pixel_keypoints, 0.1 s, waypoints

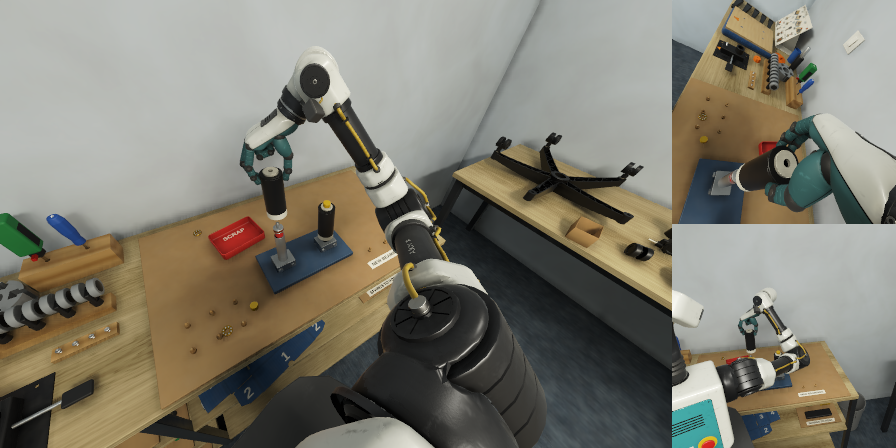R -144 -106 526, -6 70 71, -98 9 -18, 43, tips 16 16 124, 24 74 125, 6 74 125, -10 42 56, -22 42 51. Base. Head -51 42. Camera 648, 6 -70 -71

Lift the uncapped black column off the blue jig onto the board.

R426339530445419524424420527t502524495i499488498m500489497r500500500l501499501 B500500500 E502500
